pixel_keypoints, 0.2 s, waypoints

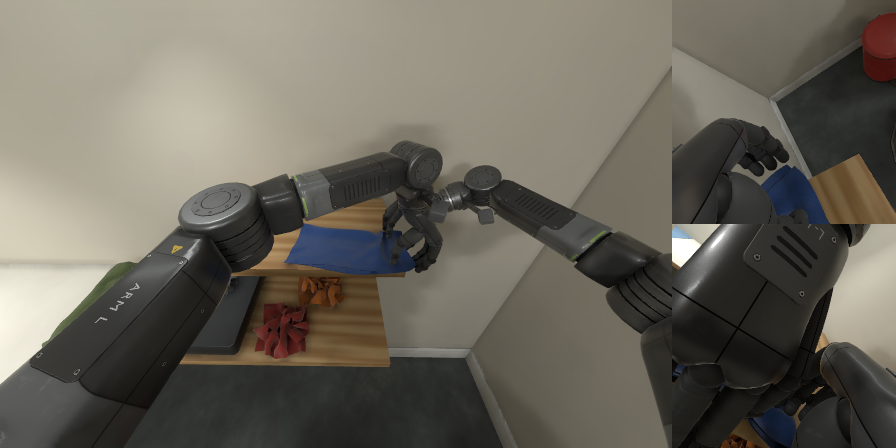R 152 27 581, -39 72 57, -91 -37 -15, 38, tips 15 8 124, 21 61 126, 4 62 125, -13 62 122, -28 68 110. L 152 85 499, -39 77 51, -92 -28 -29, 50, tips 16 -22 124, 21 -87 125, 4 -87 125, -12 -88 122, -28 -63 109. Base. Head 0 35. Camera 707, 0 -81 -58

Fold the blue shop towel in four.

R578456495566517495549510504t500500500i500490499m500492500r500492500l501490500 L593489490555552507580557493t499498500i500500500m500500500r500500500l500509500 B500500500
